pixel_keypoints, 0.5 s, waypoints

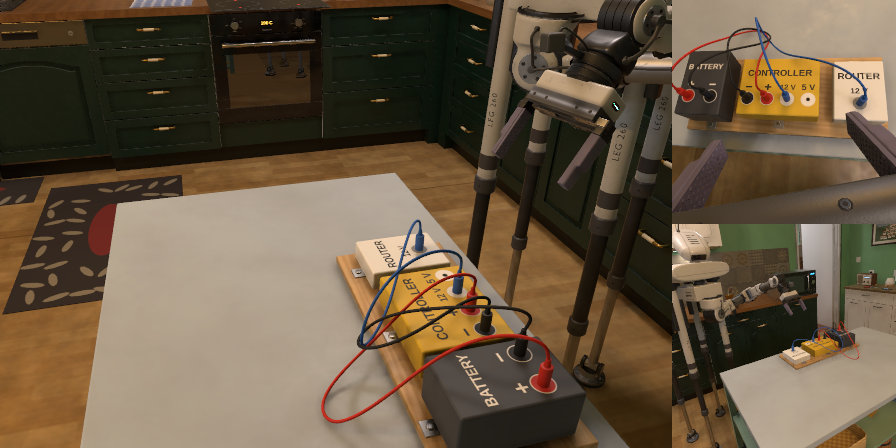R 266 -83 777, -54 83 11, -49 -42 76, 110. Base. Camera 544, 0 -87 -49

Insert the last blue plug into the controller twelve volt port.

R746296502733436501661386501 B500500500
